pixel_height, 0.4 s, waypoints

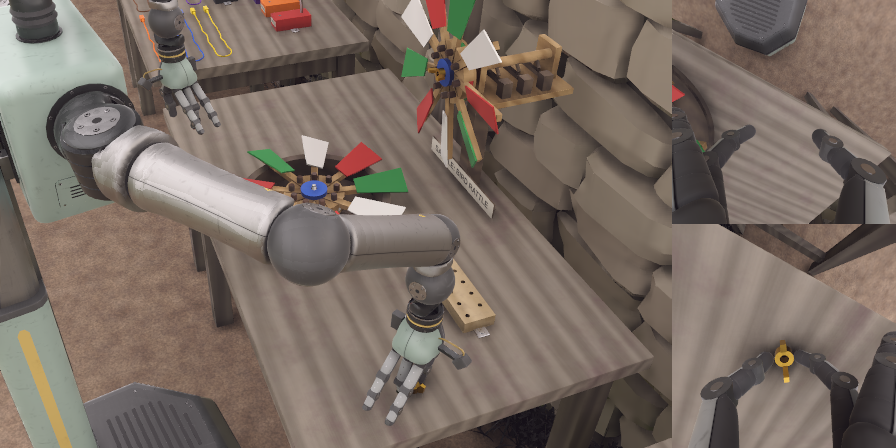R 142 1030 825, -4 100 -5, -64 -7 -76, 22, tips 0 -21 144, 23 103 129, 0 19 147, -23 103 129. L -352 907 1500, 4 100 -5, -70 6 71, 65, tips 0 42 145, 23 -103 129, 0 -41 146, -23 -102 129. Base. Camera 1049, 0 63 77, 100 -1 0

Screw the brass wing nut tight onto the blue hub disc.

R412382016500500500490t500504499i500499501m500490496r500498502 L182116142500500500501t500500500i500500500m500500500r500500500 B500500500
